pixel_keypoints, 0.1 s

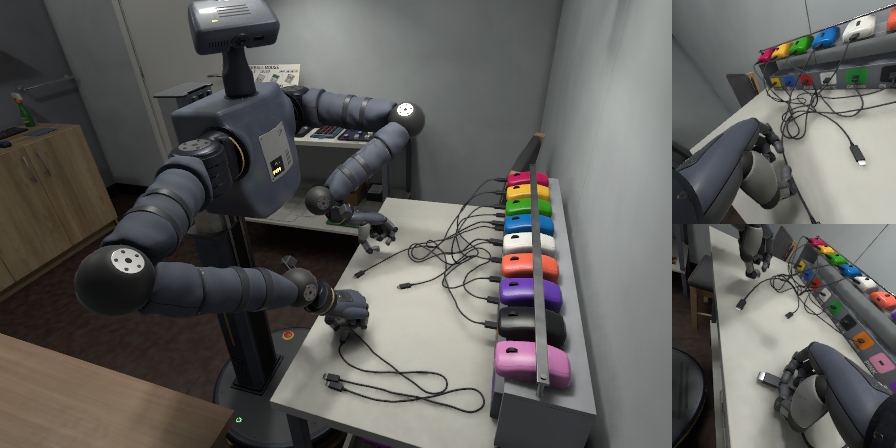R 27 229 921, 6 79 62, 88 -33 33, 0, tips 18 37 106, 20 52 108, 7 44 71, -10 41 63, -21 40 57. L 127 67 1091, 38 88 29, -85 46 -27, 10, tips 17 -30 107, 18 -65 108, 6 -44 74, -10 -40 66, -21 -39 59. Base. Camera 672, -8 -86 -51

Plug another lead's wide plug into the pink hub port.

R513582468511642471522637471t500503499i500497498m500500500r500500500l500500499 L530477500541541499552531501t500501500i500500500m500500500r500500500l500500499 B500500500
